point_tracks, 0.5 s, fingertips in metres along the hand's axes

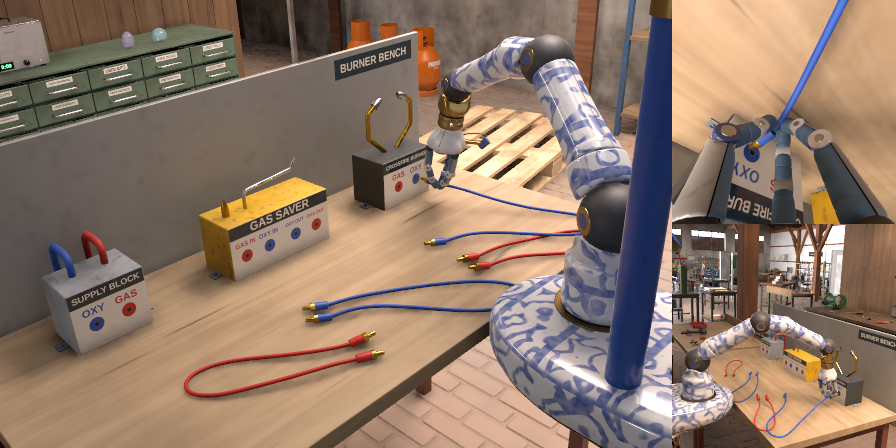R 254 -102 1719, -10 86 50, -53 38 -76, 3, tips 0 -18 148, 5 1 149, -5 2 149. Base. Camera 743, -6 -89 -44
0: (446.6, 136.4, 1.659)
1: (440.0, 179.8, 1.728)
2: (436.1, 183.0, 1.710)
3 thumb: (0.000, -0.018, 0.148)
4 index: (0.005, 0.001, 0.149)
5 middle: (-0.005, 0.002, 0.149)
base: (0.000, 0.000, 0.000)

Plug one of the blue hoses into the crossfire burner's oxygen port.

0: (443.6, 137.3, 1.656)
1: (436.9, 180.9, 1.724)
2: (433.2, 183.9, 1.707)
3 thumb: (0.000, -0.010, 0.145)
4 index: (-0.007, -0.004, 0.143)
5 middle: (0.007, -0.004, 0.142)
